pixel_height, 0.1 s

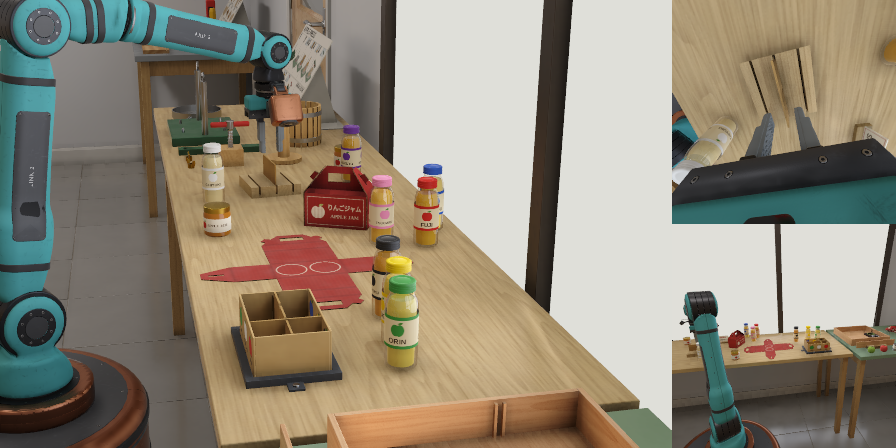R -150 547 2260, 0 100 0, 95 0 33, 30. Base. Camera 656, 0 31 95, 100 0 0

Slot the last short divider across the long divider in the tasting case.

R270148103 B500500500
